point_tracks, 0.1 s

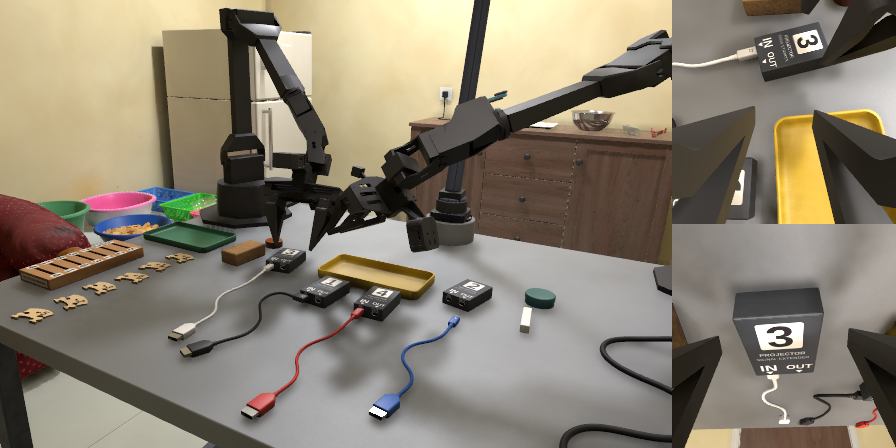R -77 31 934, -20 95 -23, 93 11 -35, 66. L 5 9 838, -64 56 52, 58 -9 81, 30. Camera 1122, 1 -96 -29
0: (306.6, 178.1, 0.962)
1: (271.1, 237.5, 0.949)
2: (314.3, 243.4, 0.919)
10: (390.3, 184.5, 0.775)
11: (346.9, 227.3, 0.859)
12: (329.0, 230.3, 0.818)

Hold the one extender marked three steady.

0: (305.2, 186.1, 0.964)
1: (269.6, 245.2, 0.952)
2: (312.5, 251.7, 0.922)
10: (390.2, 184.4, 0.775)
11: (346.9, 227.2, 0.859)
12: (329.0, 230.2, 0.818)
